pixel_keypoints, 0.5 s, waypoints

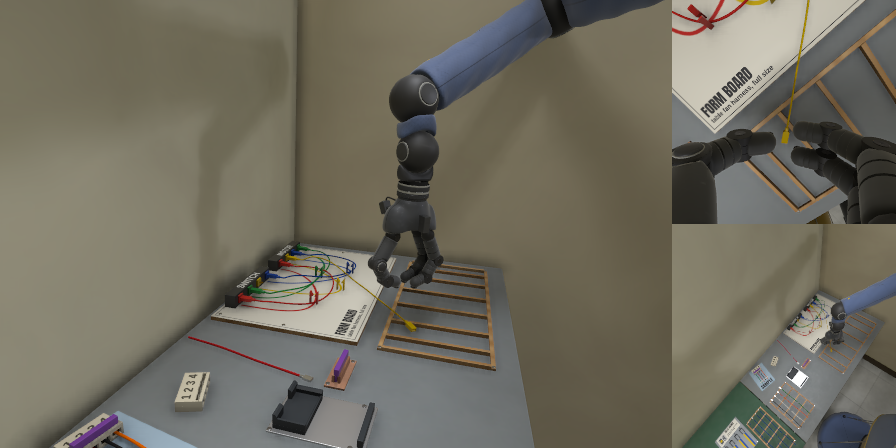R 131 120 922, -7 96 27, 86 -8 50, 16, tips 0 -20 158, 15 19 160, -15 19 160. Base. Camera 446, 4 -96 -27

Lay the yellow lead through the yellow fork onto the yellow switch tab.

R582508476568601471583594480t500500500i500500500m500499500 B500500500
